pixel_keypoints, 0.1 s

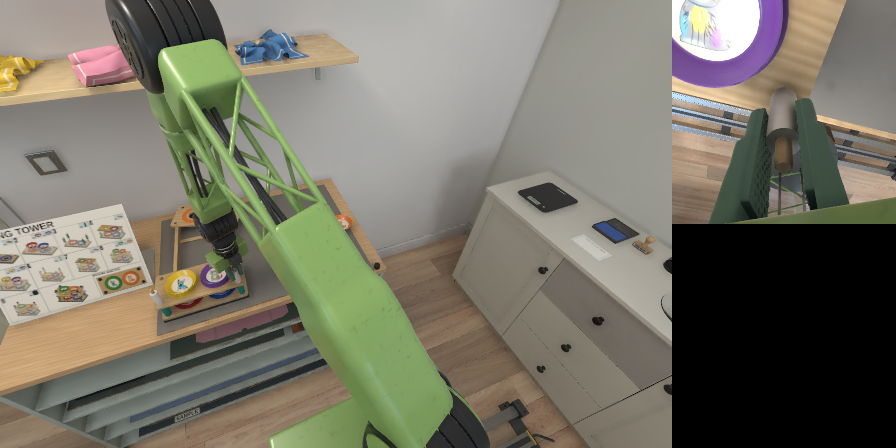R -320 169 984, 0 72 69, 62 -54 56, 19. Base. Camera 921, 0 -72 -69

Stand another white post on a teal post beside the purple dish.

R391541503397582506404574500 B500500500
